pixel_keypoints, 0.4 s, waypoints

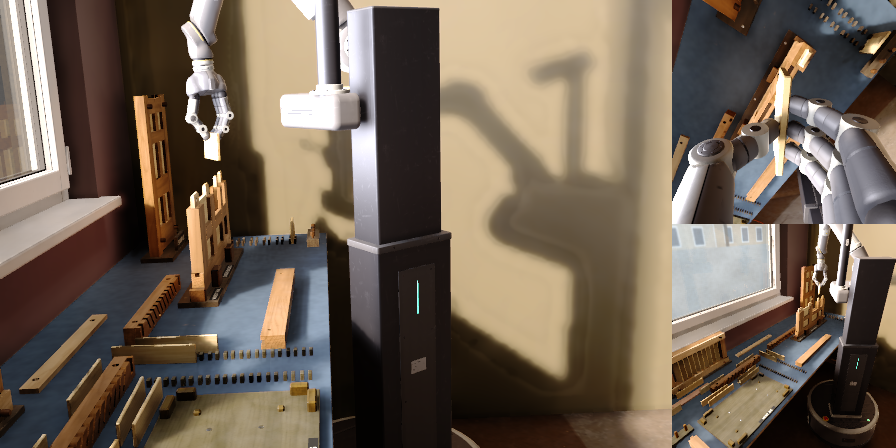R -364 -268 1946, 8 97 21, 87 -17 47, 4, tips 0 -16 176, 30 12 178, 0 12 178, -30 10 178. Base. Camera 529, -4 -98 -21

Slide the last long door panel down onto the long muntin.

R366313458369377461374376455t500511496i500494498m500494498r500491496
